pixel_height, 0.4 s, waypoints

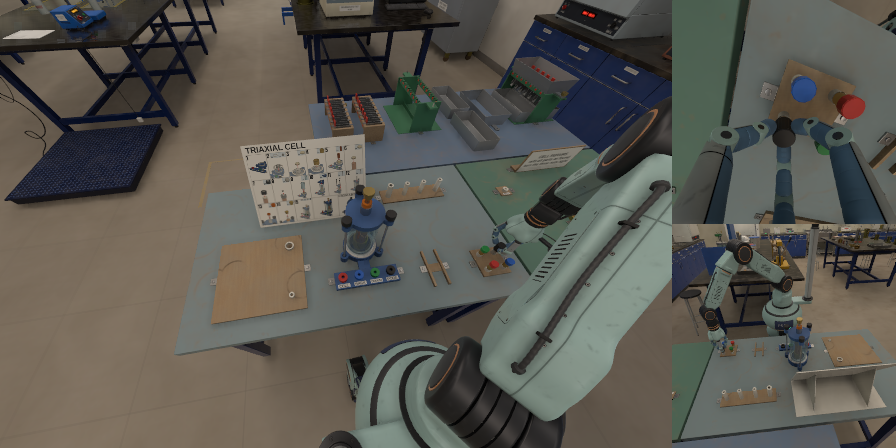R 564 666 372, -1 100 1, -100 -1 1, 22, tips 0 -18 147, 16 9 147, -18 10 147. Base. Camera 718, 0 82 57, 100 0 0

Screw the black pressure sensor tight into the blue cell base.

R501245051500500500484t500510495i486492491m515492492
